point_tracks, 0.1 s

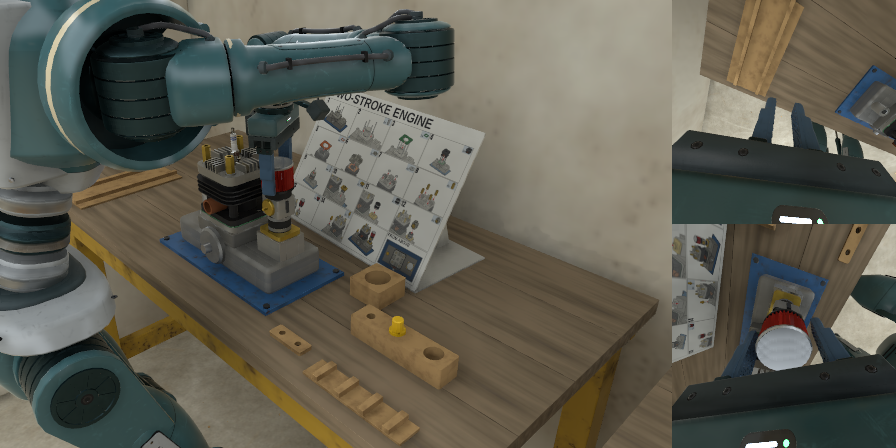R -99 -76 1045, 0 89 46, -28 44 -85, 66. L -482 -295 1335, 1 89 46, 83 25 -50, 22. Base. Camera 619, 0 -89 -46
0: (272.9, 108.8, 0.989)
1: (285.4, 168.5, 1.082)
2: (266.8, 188.2, 1.008)
10: (100.6, 28.5, 1.280)
11: (117.4, 87.4, 1.325)
12: (104.8, 84.8, 1.345)
base: (0.000, 0.000, 0.000)

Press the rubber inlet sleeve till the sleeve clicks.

0: (272.9, 100.2, 0.983)
1: (285.4, 161.0, 1.075)
2: (266.7, 180.3, 1.002)
10: (100.7, 28.6, 1.280)
11: (117.5, 87.5, 1.325)
12: (104.8, 84.9, 1.345)
